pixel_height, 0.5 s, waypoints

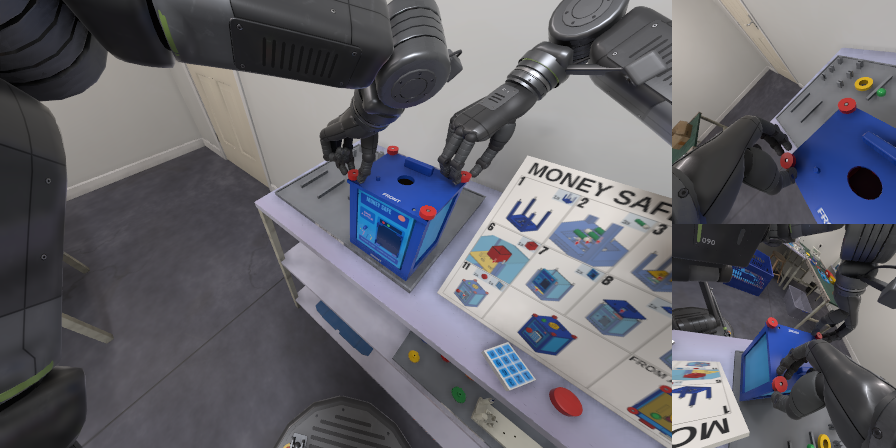R 228 246 349, 1 100 -1, -97 0 -25, 26, tips 15 27 124, 23 67 125, 6 67 125, -10 40 66, -21 39 59. L 27 249 370, 2 100 0, 56 -1 -83, 25, tips 15 -27 124, 24 -67 125, 6 -67 125, -10 -40 65, -22 -39 59. Base. Head 12 38. Camera 469, -2 73 68, 100 3 0

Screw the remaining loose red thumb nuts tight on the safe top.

R464172223500497499500t500500500m500499500l500500499 L353171220499497500499t500500500i500501500m500500500r500500500l500500500 B500500500
